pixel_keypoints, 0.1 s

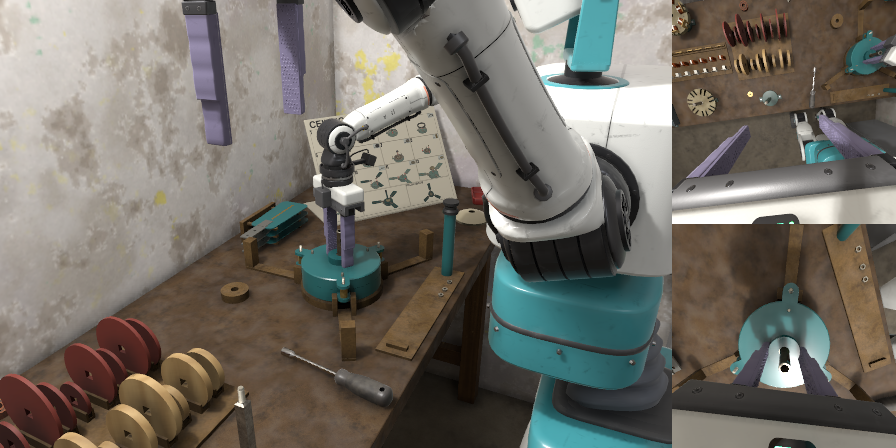R 8 66 1170, 3 91 41, 50 34 -79, 53. L -82 -115 586, 3 91 41, 46 -38 80, 128. Base. Camera 626, -3 -91 -41

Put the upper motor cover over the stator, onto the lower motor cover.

R501466500492532505514557494 L412157499 B500500500
